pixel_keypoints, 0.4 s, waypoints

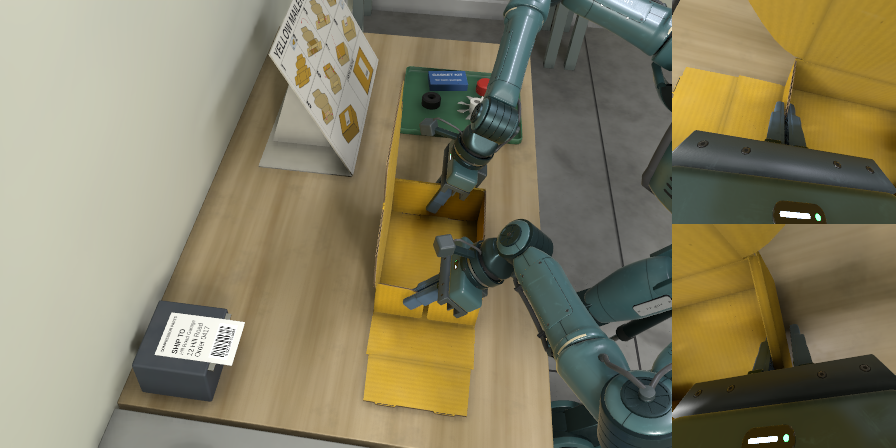R 180 -43 1257, -37 60 71, 17 -71 69, 19. L 122 119 1081, -68 42 60, 17 -70 69, 2. Base. Camera 909, 0 -70 -72

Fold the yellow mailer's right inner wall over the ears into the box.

R628401498595472503595460493 L636575509575610504574622507
